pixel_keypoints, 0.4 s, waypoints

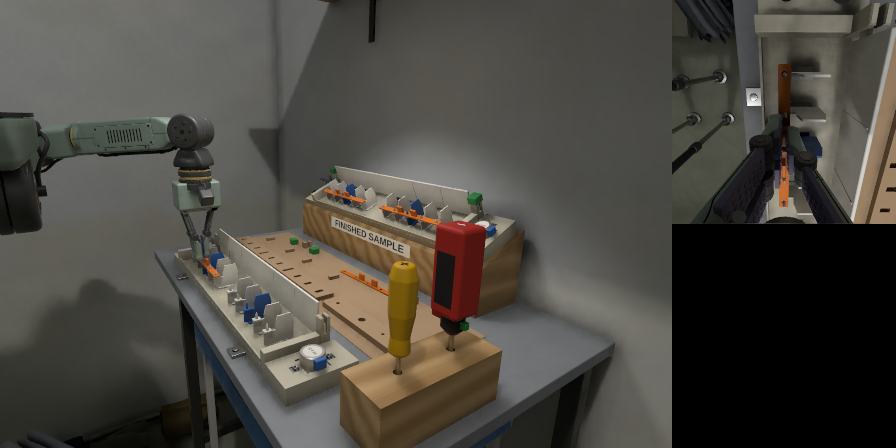R -286 55 847, -1 97 26, 84 -13 53, 3. Base. Camera 339, 1 -97 -26

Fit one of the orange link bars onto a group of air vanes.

R361454500356540495375535505 B500500500
